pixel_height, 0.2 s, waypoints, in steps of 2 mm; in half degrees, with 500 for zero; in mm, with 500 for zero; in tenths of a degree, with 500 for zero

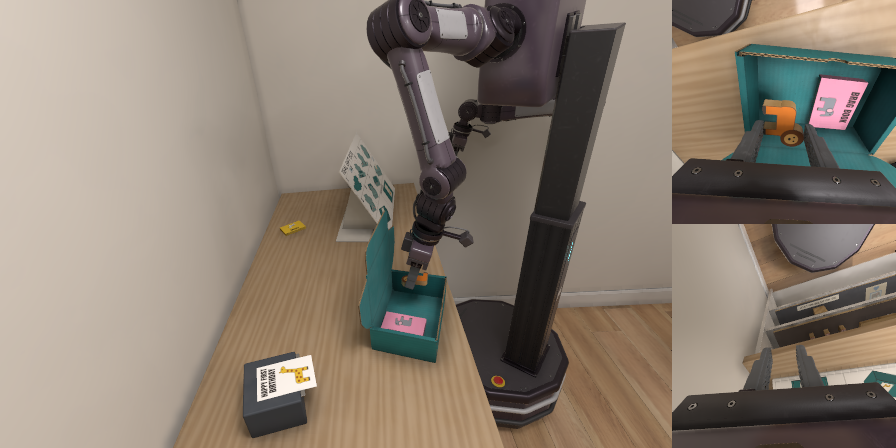R 391 532 1308, -25 97 7, -27 0 -96, 30. L 127 569 690, -23 97 8, -35 0 -94, 50. Base. Camera 1494, -6 50 86, 99 11 0

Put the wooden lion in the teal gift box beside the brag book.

R449162481 L410283449500500500492 B500500500
